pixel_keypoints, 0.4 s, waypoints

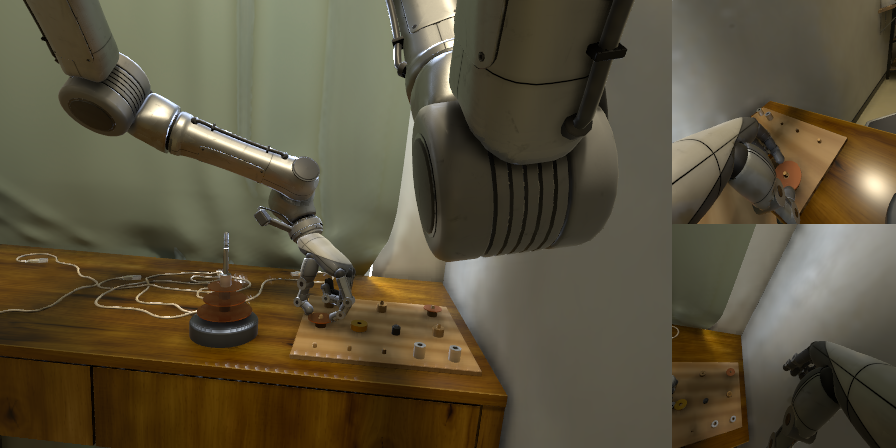R 183 -137 551, -7 98 18, 69 -8 72, 104, tips 9 -10 133, 25 112 135, 7 113 135, -11 113 131. L -26 164 737, -13 99 2, -88 -12 46, 22, tips 15 -23 122, 17 -75 124, 7 -47 78, -11 -44 70. Camera 323, 7 -98 -18

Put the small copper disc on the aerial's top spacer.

R648200500614337500655350500 L493530499479628494492633504t501492498i502510497m500500496r500500496
